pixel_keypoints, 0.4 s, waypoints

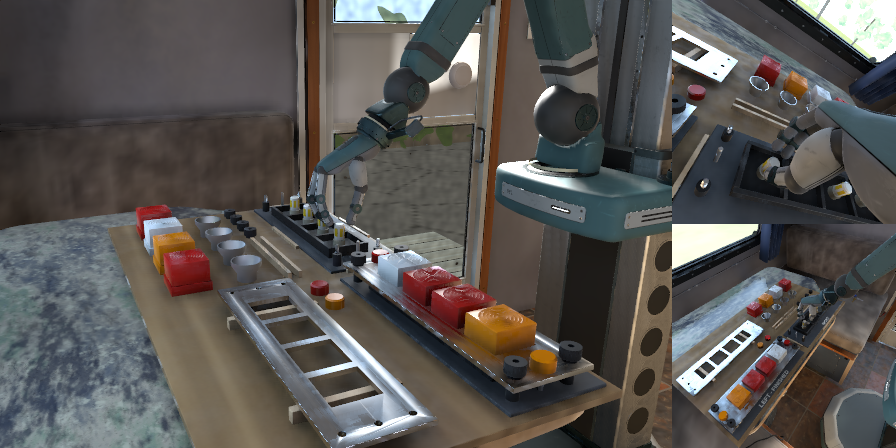R 6 -12 1017, 0 99 14, -99 2 -15, 22, tips 15 29 124, 24 65 125, 7 65 125. Base. Camera 681, 0 -95 -30

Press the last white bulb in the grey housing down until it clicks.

R492376474506483496479486487t500500500i500500500m500500500 B500500500
